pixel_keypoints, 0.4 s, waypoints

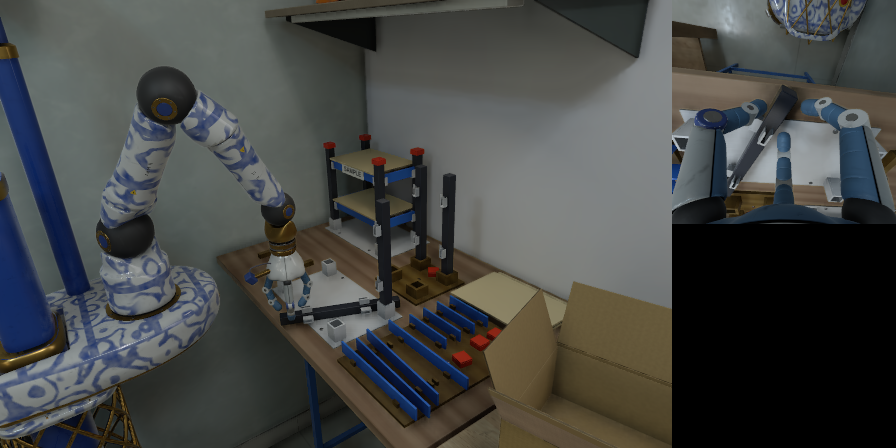R -108 196 1120, 7 92 40, -16 -38 91, 45, tips 0 -31 147, 27 15 147, -27 15 146. Base. Camera 649, -7 -92 -40

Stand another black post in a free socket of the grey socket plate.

R449566507456643510454622504t500500500i500500500m501500500
